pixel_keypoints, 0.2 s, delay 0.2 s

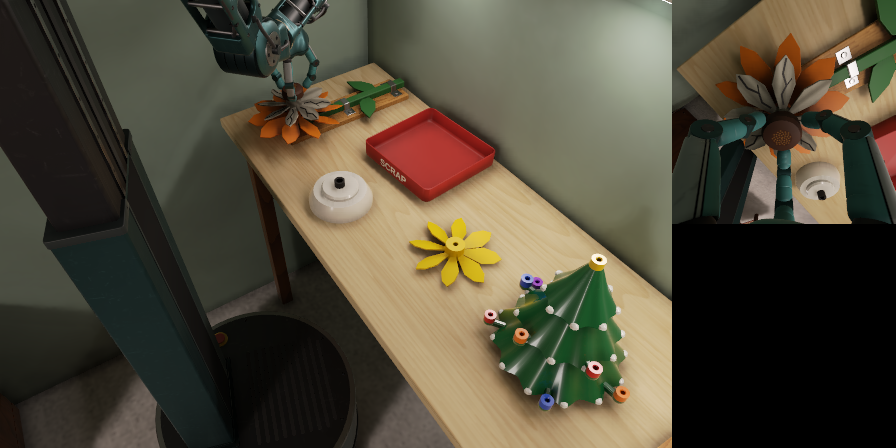R -98 -315 1230, 6 68 73, 86 33 -38, 50, tips 0 -33 151, 28 16 152, -30 17 152. Base. Camera 805, -6 -68 -73

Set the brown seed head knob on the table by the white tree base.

R450223499454285506457306493t500502502i497498501m499500501 B500500500
